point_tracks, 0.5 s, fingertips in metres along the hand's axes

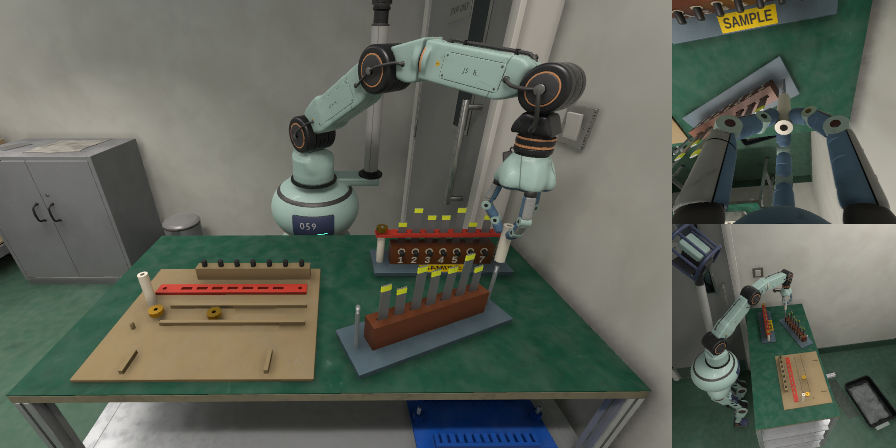R 336 10 599, 0 88 47, 79 29 -54, 13, tips 0 -15 146, 13 7 146, -13 7 146. Base. Camera 493, 0 -88 -47
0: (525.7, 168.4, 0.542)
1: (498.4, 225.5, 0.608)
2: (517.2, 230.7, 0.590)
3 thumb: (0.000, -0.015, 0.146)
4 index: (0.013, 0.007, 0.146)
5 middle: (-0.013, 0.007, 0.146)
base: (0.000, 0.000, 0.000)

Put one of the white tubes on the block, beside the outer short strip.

0: (523.0, 175.9, 0.549)
1: (499.9, 232.7, 0.611)
2: (511.0, 235.8, 0.600)
3 thumb: (0.000, -0.003, 0.140)
4 index: (-0.001, -0.002, 0.137)
5 middle: (0.002, -0.002, 0.136)
